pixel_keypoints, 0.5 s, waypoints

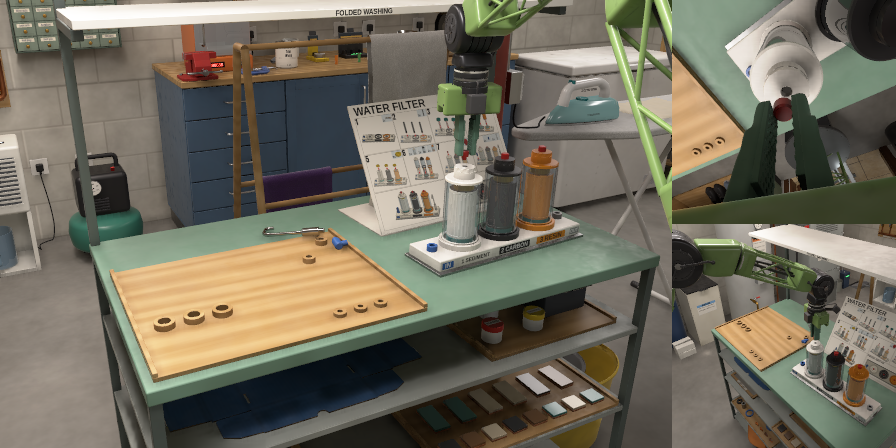R 252 -132 1319, 0 93 37, 98 -7 19, 15. Base. Camera 592, 0 -93 -38

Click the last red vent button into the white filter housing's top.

R632313503623404505633403503 B500500500
